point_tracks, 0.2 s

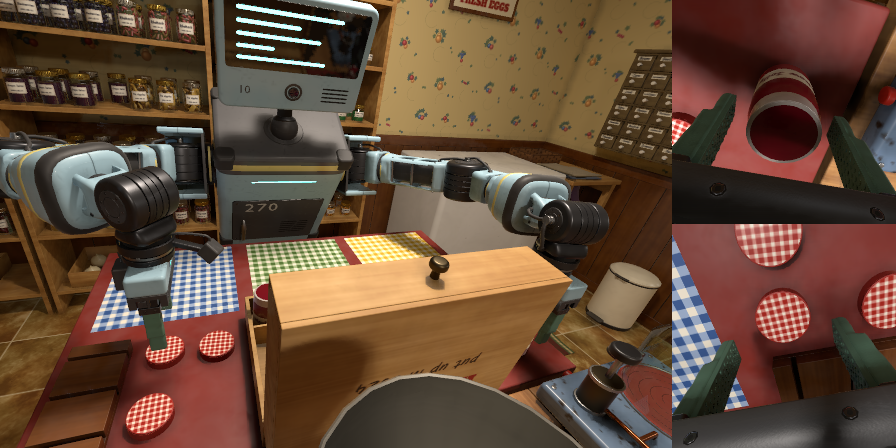R -273 151 505, -10 89 45, 33 46 -83, 76. L 355 182 613, -12 89 44, 34 46 -82, 76. Base. Camera 468, 11 -89 -45
0: (148.8, 255.2, 0.451)
1: (163.9, 299.8, 0.544)
2: (156.9, 343.3, 0.465)
10: (548.0, 266.5, 0.560)
11: (543.8, 337.7, 0.574)
12: (502.6, 302.2, 0.652)
base: (0.000, 0.000, 0.000)

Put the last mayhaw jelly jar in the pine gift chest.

0: (148.7, 255.2, 0.451)
1: (163.9, 299.8, 0.544)
2: (156.9, 343.3, 0.465)
10: (548.1, 266.4, 0.560)
11: (543.8, 337.6, 0.574)
12: (502.7, 302.1, 0.652)
